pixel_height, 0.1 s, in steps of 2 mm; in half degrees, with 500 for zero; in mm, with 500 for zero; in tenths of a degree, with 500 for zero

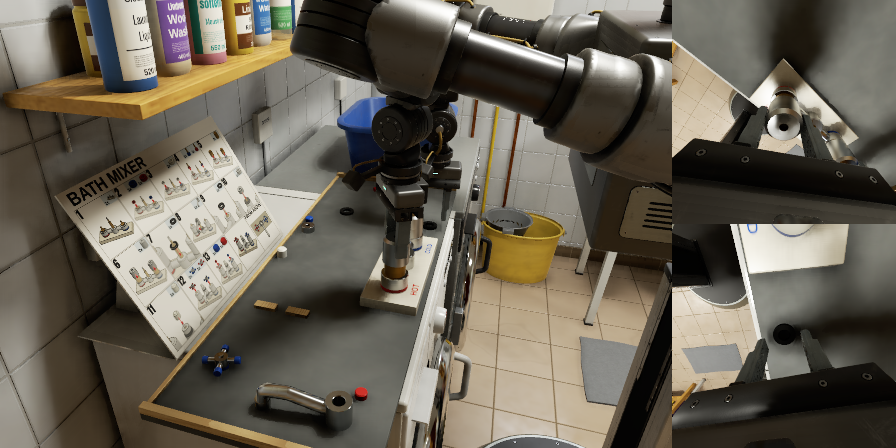R 209 511 1012, 0 100 0, -98 0 18, 47. L 100 435 749, 0 100 0, -20 0 98, 46. Base. Camera 1407, 0 47 88, 100 1 0

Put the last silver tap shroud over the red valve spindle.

R430212448 L395245483500500500491 B500500500
